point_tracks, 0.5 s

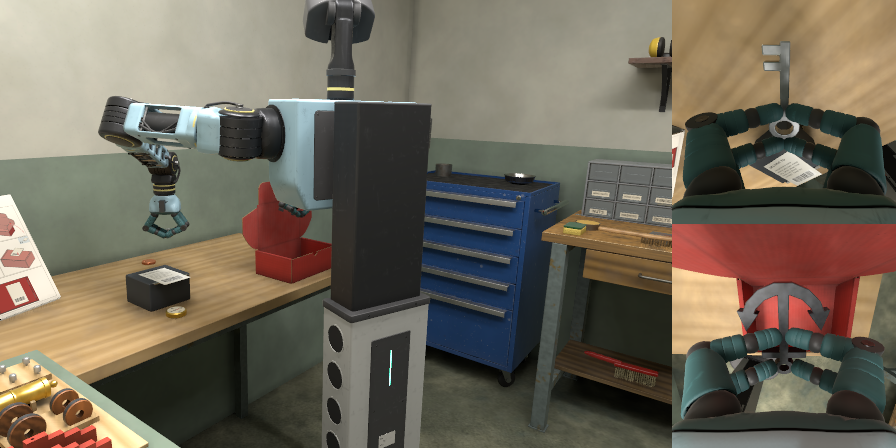R -124 -21 1551, -24 90 37, 59 -17 79, 2, tips 19 -9 107, 19 9 107, -19 14 107, -19 -14 107. L -487 46 1467, -2 97 23, 99 -1 13, 1, tips 19 9 108, 19 -8 108, -19 -6 107, -19 7 107. Base. Camera 508, 2 -97 -22
0: (302.7, 179.3, 1.507)
1: (291.8, 216.5, 1.543)
2: (296.5, 215.4, 1.559)
3: (0.019, -0.009, 0.107)
4: (0.019, 0.009, 0.107)
5: (-0.019, 0.014, 0.107)
6: (-0.019, -0.014, 0.107)
10: (163.8, 197.8, 1.440)
11: (169.8, 238.8, 1.469)
12: (162.2, 238.9, 1.466)
13: (0.019, 0.009, 0.108)
14: (0.019, -0.008, 0.108)
15: (-0.019, -0.006, 0.107)
16: (-0.019, 0.007, 0.107)
base: (0.000, 0.000, 0.000)

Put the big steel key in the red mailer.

0: (303.2, 194.3, 1.516)
1: (292.5, 230.8, 1.553)
2: (296.8, 229.7, 1.569)
3: (0.019, 0.000, 0.100)
4: (0.020, -0.005, 0.095)
5: (-0.018, -0.002, 0.093)
6: (-0.018, 0.002, 0.093)
10: (164.0, 201.5, 1.443)
11: (169.7, 242.4, 1.471)
12: (162.5, 242.5, 1.469)
13: (0.019, -0.003, 0.098)
14: (0.019, 0.009, 0.091)
15: (-0.019, 0.006, 0.096)
16: (-0.019, -0.004, 0.096)
